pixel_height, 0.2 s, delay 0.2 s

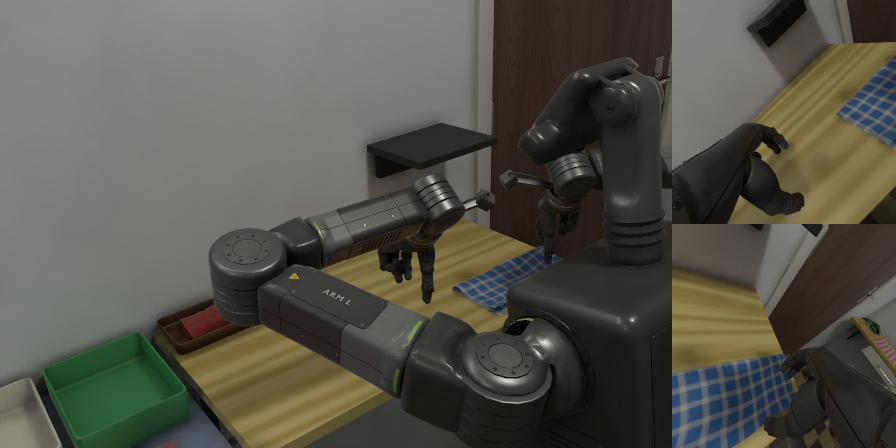R 367 605 1155, -4 100 -1, 22 2 98, 67, tips 15 6 124, 24 88 125, 7 87 126, -10 40 66, -21 39 60. L 91 575 993, 1 100 1, 38 0 -92, 66, tips 15 -6 125, 24 -87 126, 6 -87 126, -10 -40 66, -21 -39 60. Base. Camera 672, -3 41 91, 100 8 0

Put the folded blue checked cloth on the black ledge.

R531248065499548496499t500500500i500500500m500500500r500500499l499500500 L397285102499504502499t500500500i500500500m500500500r500500500l500500500 B500500500
